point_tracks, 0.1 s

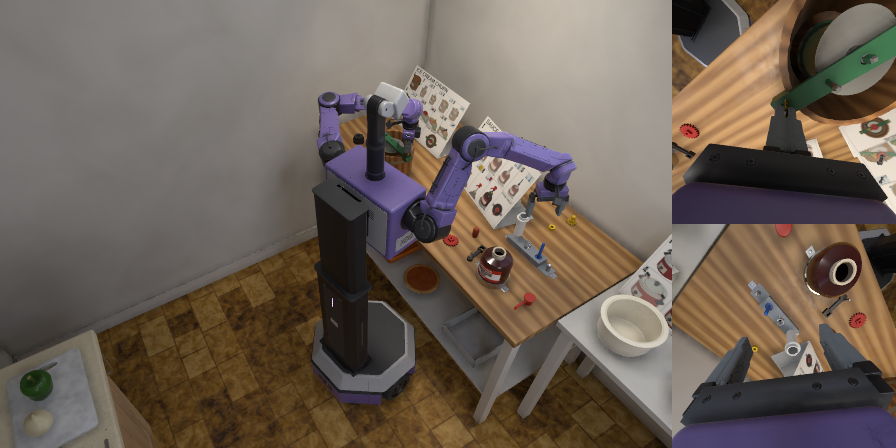R 730 -44 1708, 4 68 73, -100 3 3, 94. L 315 -324 2116, 5 69 72, 26 -71 66, 3. Base. Camera 2335, -4 -69 -73
0: (552.0, 185.4, 1.621)
1: (558.7, 210.1, 1.706)
2: (526.0, 211.2, 1.710)
10: (409.0, 125.8, 2.029)
11: (407.6, 147.1, 2.123)
12: (406.8, 150.3, 2.108)
base: (0.000, 0.000, 0.000)

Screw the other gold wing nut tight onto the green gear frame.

0: (551.5, 185.1, 1.620)
1: (558.3, 209.7, 1.706)
2: (525.6, 210.9, 1.709)
10: (408.2, 125.6, 2.030)
11: (408.0, 147.5, 2.121)
12: (404.7, 149.5, 2.113)
